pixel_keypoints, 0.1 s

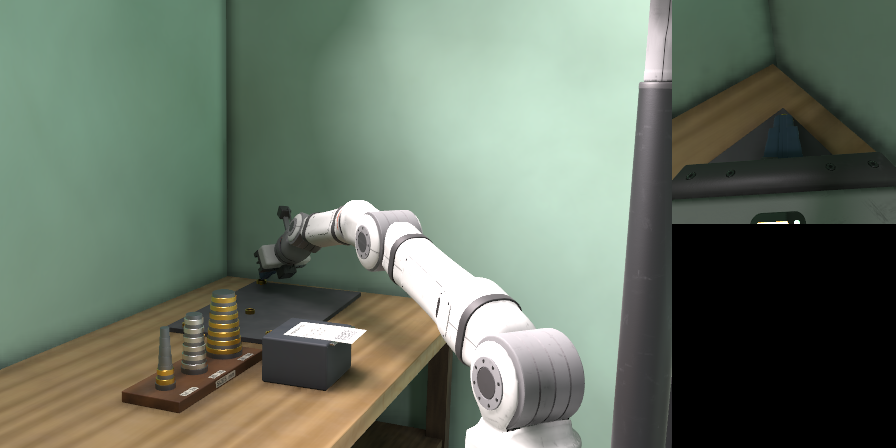R -162 113 1878, -47 43 78, 84 -7 54, 0. Base. Camera 465, 2 -99 -17

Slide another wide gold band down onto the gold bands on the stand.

R450529501417560497438556506 B500500500
